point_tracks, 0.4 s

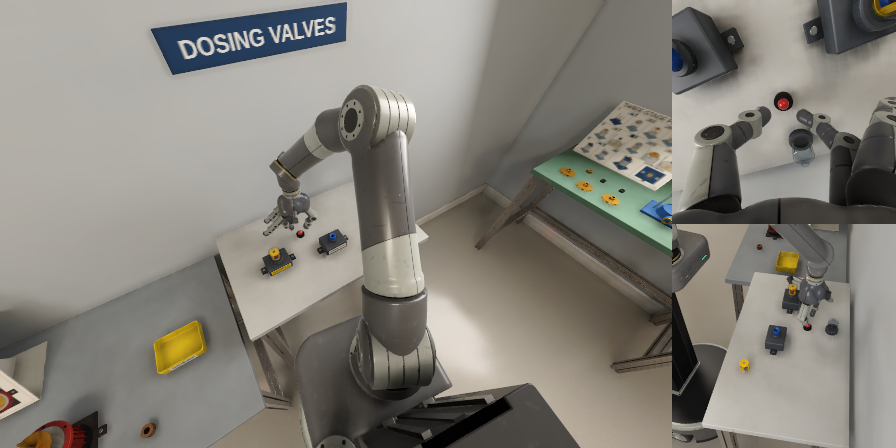R -147 5 951, 0 62 78, -99 10 -7, 34, tips 0 -30 176, 30 122 160, 0 28 178, -30 122 160. Camera 816, 0 -62 -79
0: (293.2, 203.4, 0.857)
1: (304.4, 223.6, 0.953)
2: (290.5, 225.0, 0.949)
3: (0.000, -0.030, 0.176)
4: (0.030, 0.122, 0.160)
5: (0.000, 0.028, 0.178)
6: (-0.030, 0.122, 0.160)

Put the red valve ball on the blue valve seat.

0: (293.5, 204.0, 0.857)
1: (304.5, 224.0, 0.954)
2: (290.7, 225.3, 0.950)
4: (0.030, 0.127, 0.156)
6: (-0.030, 0.124, 0.157)
